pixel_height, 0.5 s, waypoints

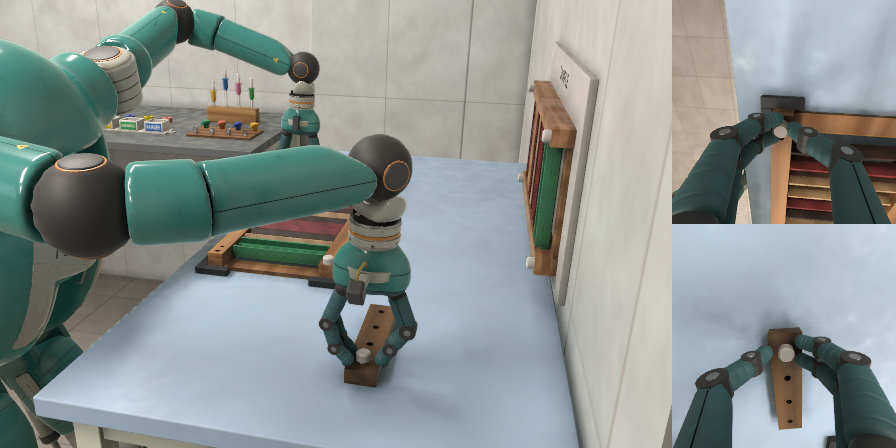R 41 421 675, -4 100 2, -97 -4 24, 24, tips 0 -21 146, 12 20 146, -12 20 147. L -84 411 1450, -6 100 -1, 97 5 -24, 4, tips 0 11 144, 12 -9 145, -12 -11 146. Base. Camera 458, 0 35 94, 100 -1 0

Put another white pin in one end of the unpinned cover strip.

R367349039499500499500t500500500i500500500m500500500 L298172039500500500496t500473483i500521489m500525488 B500500500
